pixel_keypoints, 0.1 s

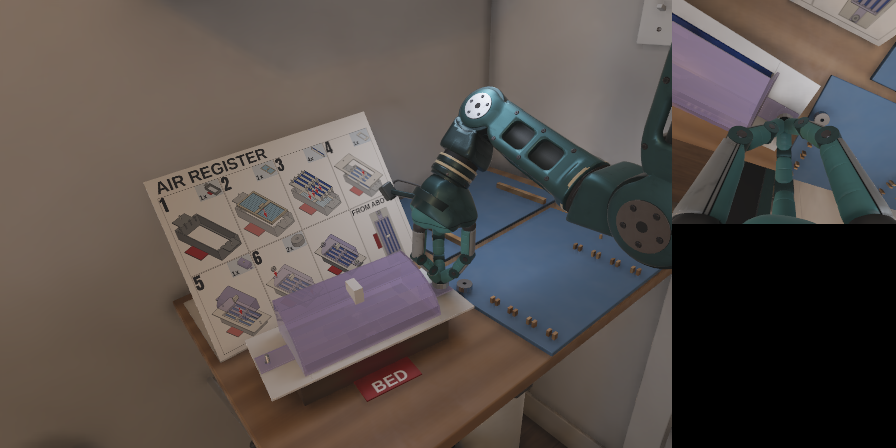R 163 74 729, 7 87 48, 90 -26 35, 0, tips 0 -7 153, 7 4 153, -7 4 153. Base. Camera 525, -12 -86 -49

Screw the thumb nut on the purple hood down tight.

R605474507596577510610576499t500505497i495497498m506496497 B500500500
